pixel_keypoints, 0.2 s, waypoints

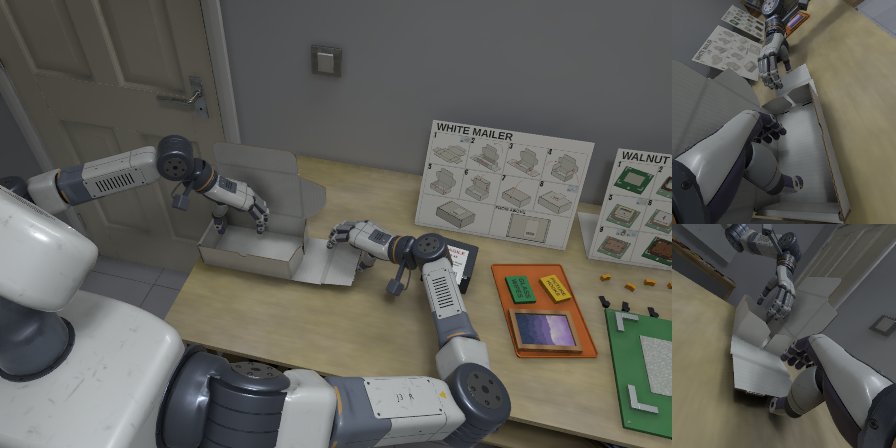R 19 71 1121, -47 37 80, -70 -71 -9, 60, tips 15 10 124, 21 84 126, 4 85 125, -12 85 122, -27 87 109. L -214 10 1112, -2 69 73, -100 4 -6, 70, tips 15 -4 124, 21 -89 125, 4 -89 125, -13 -90 122, -28 -92 108. Base. Camera 894, 2 -69 -72

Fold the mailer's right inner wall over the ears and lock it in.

R535518501520565501494524501t500500501i500500500m500500500r500500500l500500500 L405482542394537539429535538t500500500i500500500m500500500r500500500l500500500
